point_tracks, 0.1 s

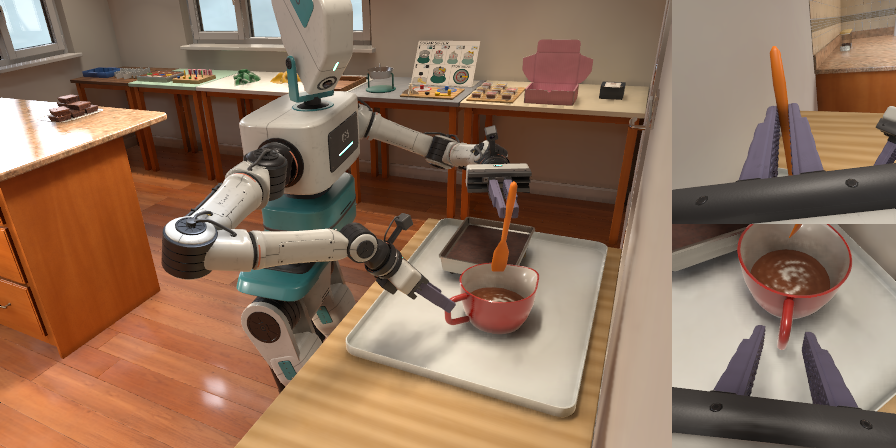R 220 157 1143, 70 47 53, 38 39 -84, 44. L 333 -27 1056, -11 51 -85, -99 1 13, 12. Base. Camera 762, -7 -90 -44
0: (403.8, 273.5, 1.079)
1: (432.0, 290.4, 1.170)
2: (448.4, 305.6, 1.116)
10: (498.1, 181.4, 1.158)
11: (498.7, 209.0, 1.058)
12: (515.6, 208.9, 1.054)
base: (0.000, 0.000, 0.000)

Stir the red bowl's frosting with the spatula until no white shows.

0: (404.5, 273.8, 1.080)
1: (432.6, 290.6, 1.170)
2: (449.0, 305.9, 1.117)
10: (498.1, 182.2, 1.159)
11: (501.8, 209.9, 1.058)
12: (512.4, 209.8, 1.056)
